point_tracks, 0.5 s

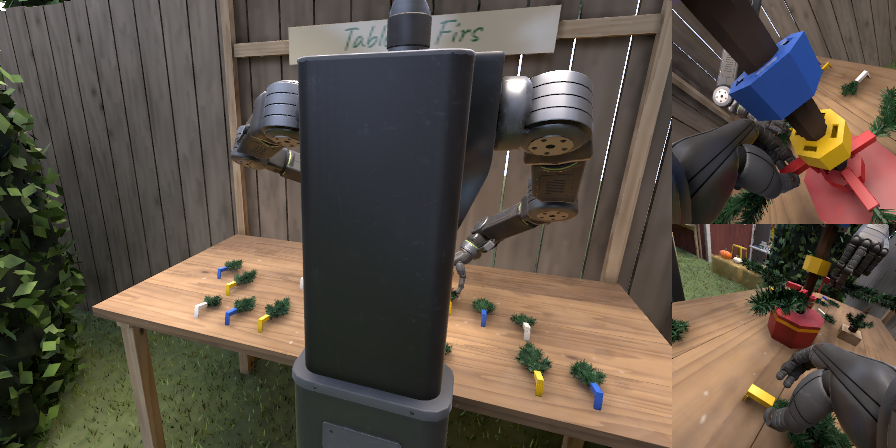R 326 188 1057, -9 99 -9, -98 -7 21, 34, tips 13 16 104, 20 63 105, 5 61 105, -8 34 56, -18 33 50. L 119 62 1086, 2 98 20, -95 -4 30, 7, tips 13 -27 105, 21 -46 106, 5 -48 105, -8 -36 47, -18 -35 42. Base. Camera 541, 0 -96 -29
0: (451.0, 246.8, 1.068)
1: (458.1, 289.4, 1.051)
2: (438.7, 287.4, 1.062)
3: (0.013, 0.016, 0.104)
4: (0.020, 0.063, 0.105)
5: (0.005, 0.061, 0.105)
6: (-0.008, 0.034, 0.056)
7: (-0.018, 0.033, 0.050)
10: (375.3, 203.9, 1.062)
11: (370.7, 243.8, 1.090)
12: (379.7, 244.3, 1.082)
13: (0.013, -0.027, 0.105)
14: (0.021, -0.046, 0.106)
15: (0.005, -0.048, 0.105)
16: (-0.008, -0.036, 0.047)
17: (-0.018, -0.035, 0.042)
base: (0.000, 0.000, 0.000)

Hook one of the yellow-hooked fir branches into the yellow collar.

0: (449.0, 257.2, 1.065)
1: (454.8, 299.7, 1.051)
2: (440.0, 298.4, 1.058)
3: (0.013, 0.022, 0.104)
4: (0.020, 0.055, 0.105)
5: (0.005, 0.053, 0.105)
7: (-0.017, 0.033, 0.050)
10: (373.7, 211.8, 1.059)
11: (371.1, 251.4, 1.088)
12: (377.7, 251.8, 1.083)
13: (0.015, -0.044, 0.099)
14: (0.018, -0.036, 0.103)
15: (0.005, -0.041, 0.102)
16: (-0.009, -0.036, 0.047)
